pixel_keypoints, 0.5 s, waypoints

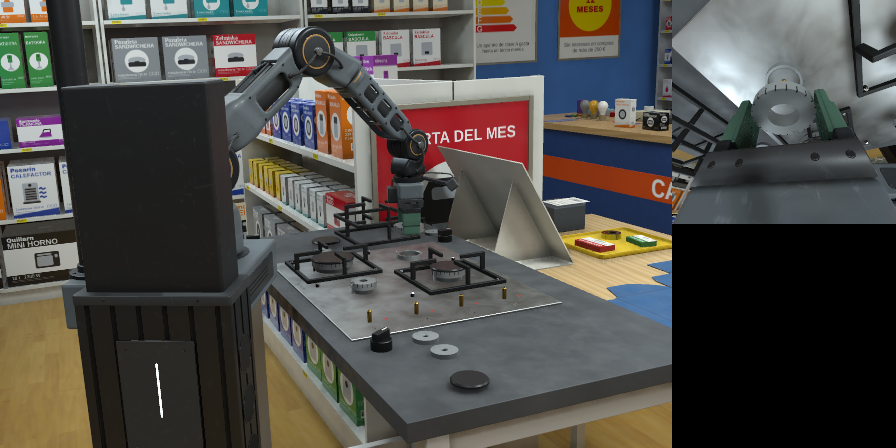R 168 4 1704, 4 98 22, 5 21 -98, 68. Base. Camera 470, -5 -97 -22

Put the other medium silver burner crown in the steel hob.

R571454506570524503574535510 B500500500
